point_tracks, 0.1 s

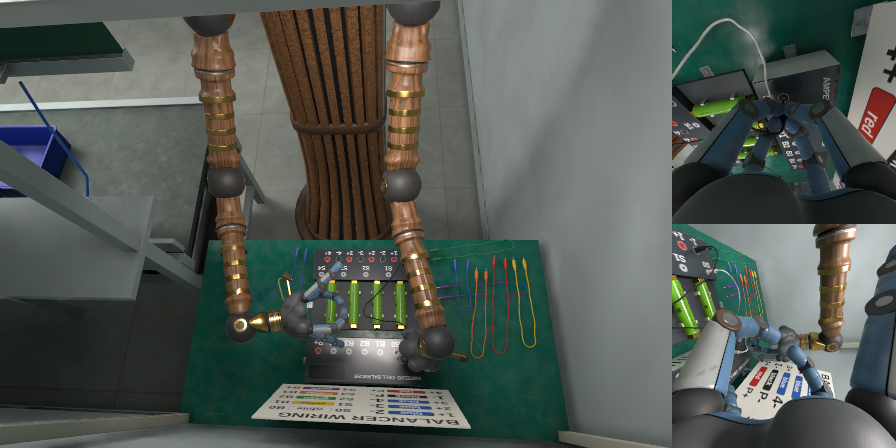R 25 228 1143, 97 -16 19, 25 51 -82, 21, tips 0 -20 163, 144 0 160, 0 20 163, -146 0 157. L 236 390 1263, -4 37 93, 51 81 -30, 6, tips 0 11 178, 13 1 178, 0 -14 177, -13 0 178. Base. Camera 1466, -10 -39 -92
0: (301.3, 314.1, 1.120)
1: (342.1, 300.5, 1.160)
2: (346.1, 310.5, 1.127)
3: (0.000, -0.020, 0.163)
4: (0.144, 0.000, 0.160)
5: (0.000, 0.020, 0.163)
6: (-0.146, 0.000, 0.157)
10: (421.5, 347.2, 1.152)
11: (414.9, 354.5, 1.259)
12: (410.1, 346.9, 1.267)
13: (0.000, 0.011, 0.178)
14: (0.013, 0.001, 0.178)
15: (0.000, -0.014, 0.177)
16: (-0.013, 0.000, 0.178)
base: (0.000, 0.000, 0.000)

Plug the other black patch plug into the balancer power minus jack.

0: (301.4, 314.2, 1.121)
1: (342.2, 300.6, 1.160)
2: (346.1, 310.6, 1.127)
3: (0.000, -0.021, 0.163)
4: (0.147, 0.000, 0.157)
6: (-0.147, 0.000, 0.157)
10: (421.1, 347.6, 1.156)
11: (413.9, 354.0, 1.265)
12: (410.3, 348.1, 1.271)
13: (0.000, -0.005, 0.168)
14: (-0.010, 0.000, 0.163)
15: (0.000, 0.007, 0.164)
16: (0.010, 0.000, 0.163)
